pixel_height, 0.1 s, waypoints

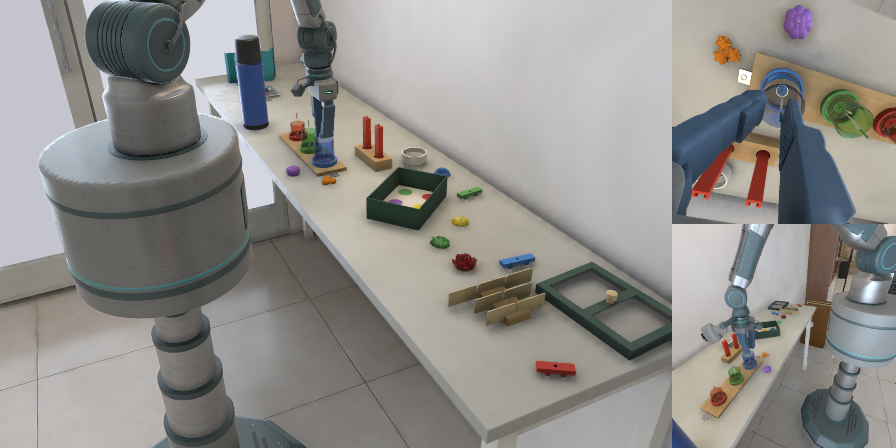R -58 586 1477, 0 100 0, -41 0 91, 20. Base. Camera 685, -2 51 86, 100 4 0

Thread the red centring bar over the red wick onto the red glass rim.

R320120129500500500500 B500500500
